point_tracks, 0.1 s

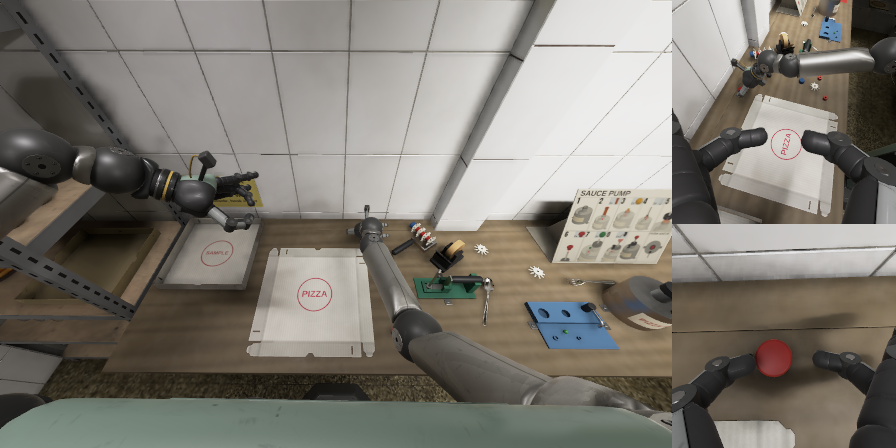R 116 32 972, 0 7 100, 100 -4 0, 50, tips 0 -34 130, 23 101 131, 0 33 132, -23 103 129. L -185 -30 505, 79 25 55, 21 74 -64, 29, tips 0 25 129, 23 -101 130, 0 -22 131, -23 -103 129. Base. Camera 1652, 0 -65 -76
0: (365.5, 229.2, 0.852)
1: (353.7, 230.7, 0.972)
2: (369.8, 230.1, 0.972)
3: (0.000, -0.034, 0.130)
4: (0.023, 0.101, 0.131)
5: (0.000, 0.033, 0.132)
6: (-0.023, 0.103, 0.129)
10: (192.1, 192.3, 0.439)
11: (252.8, 217.7, 0.490)
12: (253.3, 202.4, 0.521)
13: (0.000, 0.025, 0.129)
14: (0.023, -0.101, 0.130)
15: (0.000, -0.022, 0.131)
16: (-0.023, -0.103, 0.129)
base: (0.000, 0.000, 0.000)

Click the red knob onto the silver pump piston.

0: (364.1, 229.1, 0.855)
1: (352.4, 230.6, 0.975)
2: (368.6, 230.0, 0.975)
3: (0.000, -0.035, 0.130)
4: (0.023, 0.104, 0.128)
6: (-0.023, 0.102, 0.129)
10: (192.1, 192.2, 0.439)
11: (252.7, 217.8, 0.490)
12: (253.3, 202.3, 0.521)
14: (0.023, -0.102, 0.129)
16: (-0.023, -0.102, 0.130)
